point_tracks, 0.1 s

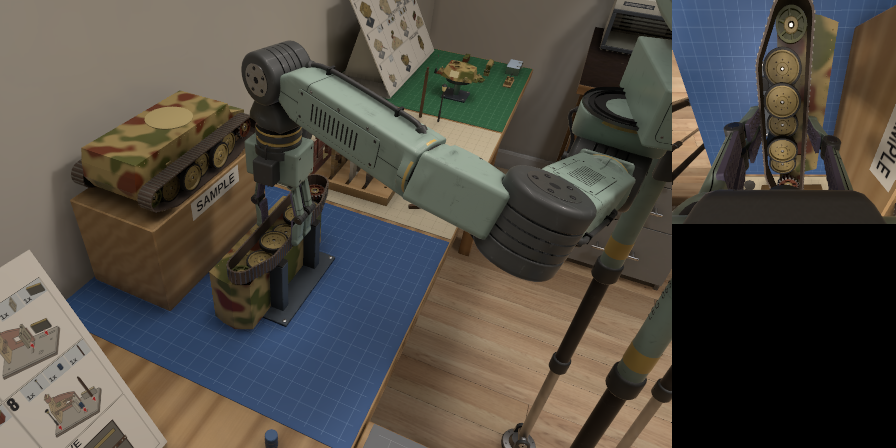R -85 -2 837, -4 78 63, -90 -30 31, 55. Base. Camera 667, 4 -78 -63
0: (278.7, 155.9, 0.762)
1: (301.7, 228.8, 0.826)
2: (259.8, 214.4, 0.849)
base: (0.000, 0.000, 0.000)

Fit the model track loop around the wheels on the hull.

0: (278.8, 158.8, 0.765)
1: (299.3, 230.4, 0.830)
2: (262.2, 217.6, 0.851)
